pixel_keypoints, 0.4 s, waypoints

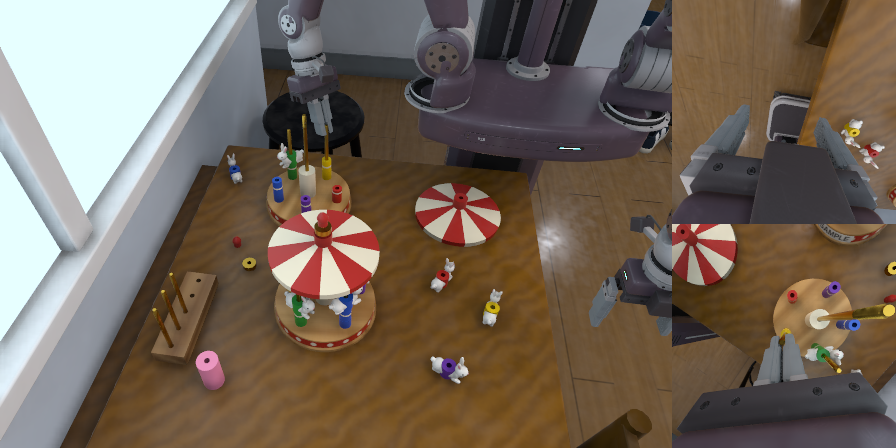R -27 -207 1103, 20 84 50, -81 43 -41, 7. L 470 153 818, 0 68 73, -99 -11 11, 94. Base. Camera 829, 0 -68 -73

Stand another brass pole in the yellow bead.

R474280508491358506483364508 L825573500 B500500500
